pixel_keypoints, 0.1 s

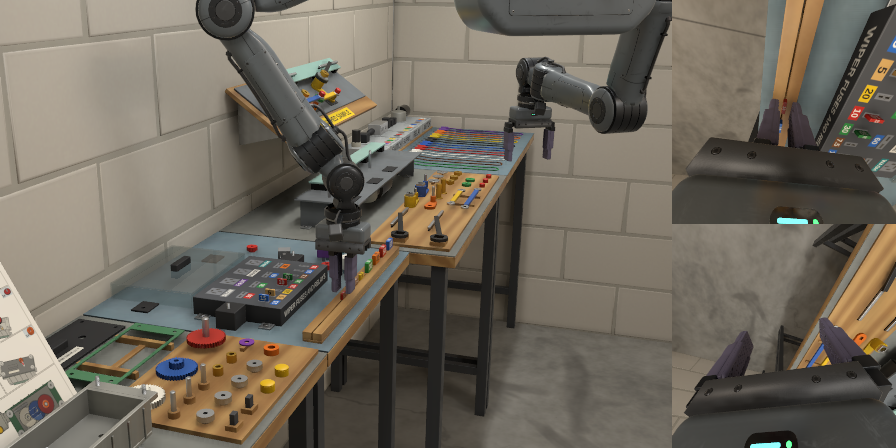R 486 -175 2078, 0 96 29, -98 6 -20, 94. L 14 116 1563, 1 96 29, -94 -9 32, 17. Base. Camera 610, 0 -96 -29

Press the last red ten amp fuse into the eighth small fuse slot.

R692325500 L506508502 B500500500
